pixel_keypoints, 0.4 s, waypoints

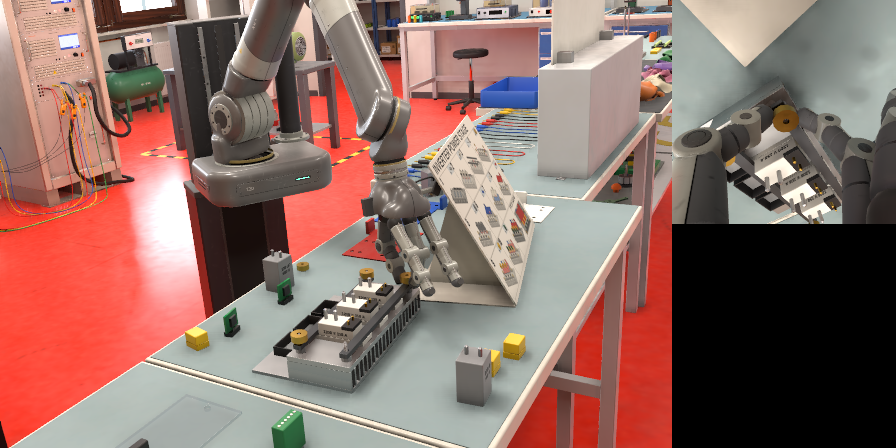R 126 89 1293, 16 97 19, 47 10 -88, 22, tips 0 -23 176, 30 107 171, 0 22 178, -30 110 169. Base. Camera 606, -8 -94 -34

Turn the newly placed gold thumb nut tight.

R555479495559573493577573507t500503499i500516487m500493498r500513489 B500500500
